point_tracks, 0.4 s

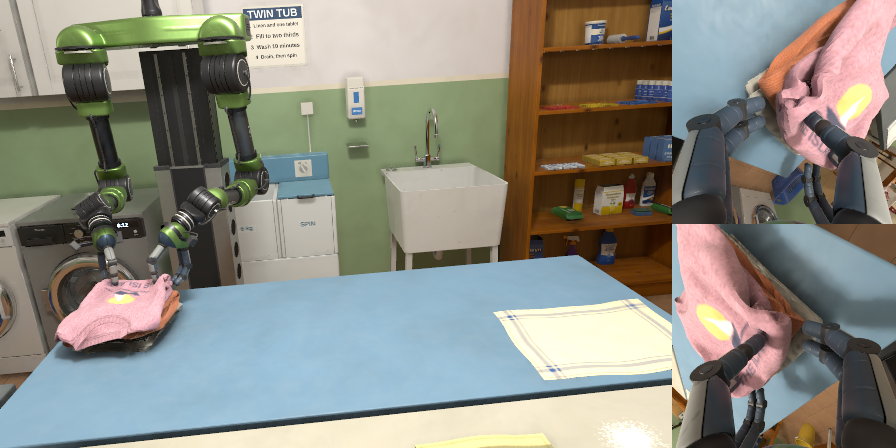R -607 155 1302, 25 96 -10, -52 22 83, 41, tips 0 -29 146, 12 28 147, -12 29 146. L -460 148 1296, -18 98 -8, -61 -17 -77, 41, tips 0 30 145, 12 -29 146, -12 -28 146. Base. Camera 1458, -6 -95 -31
0: (103.0, 237.5, 1.314)
1: (113.6, 278.6, 1.277)
2: (110.7, 281.4, 1.327)
3: (0.000, -0.029, 0.146)
4: (0.012, 0.028, 0.147)
5: (-0.012, 0.029, 0.146)
10: (174.2, 234.0, 1.305)
11: (155.2, 276.6, 1.273)
12: (175.1, 278.5, 1.320)
13: (0.000, 0.030, 0.145)
14: (0.012, -0.029, 0.146)
15: (-0.012, -0.028, 0.146)
base: (0.000, 0.000, 0.000)

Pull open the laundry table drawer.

0: (102.6, 235.1, 1.317)
1: (113.4, 276.3, 1.283)
2: (110.2, 278.8, 1.333)
3: (0.000, -0.030, 0.145)
4: (0.012, 0.029, 0.147)
10: (175.8, 231.8, 1.307)
11: (157.4, 274.5, 1.277)
12: (177.2, 276.0, 1.324)
13: (0.000, 0.030, 0.146)
15: (-0.012, -0.029, 0.147)
